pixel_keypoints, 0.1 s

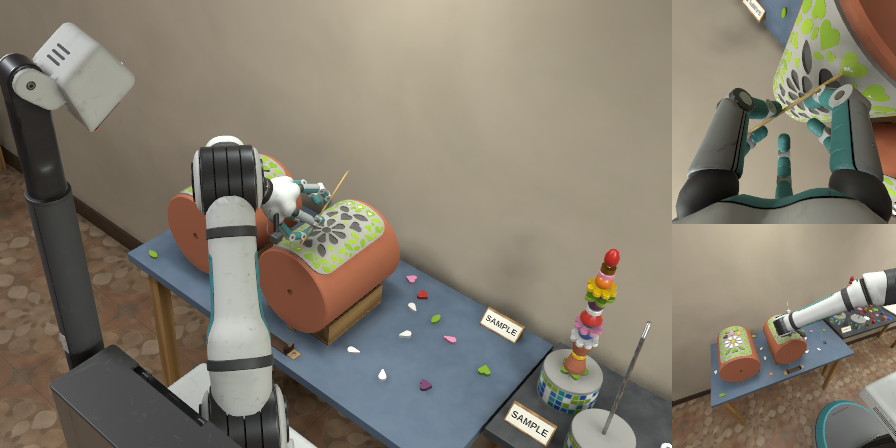R -42 -17 1668, 72 32 62, -45 -47 76, 49, tips 0 -17 142, 38 -1 145, 23 33 146, -23 33 146, -38 1 144. Base. Camera 1298, 4 -79 -61

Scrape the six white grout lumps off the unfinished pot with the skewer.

R436461500483498504472481497t500527476i500488502m500500500r500500500l500487502 B500500500
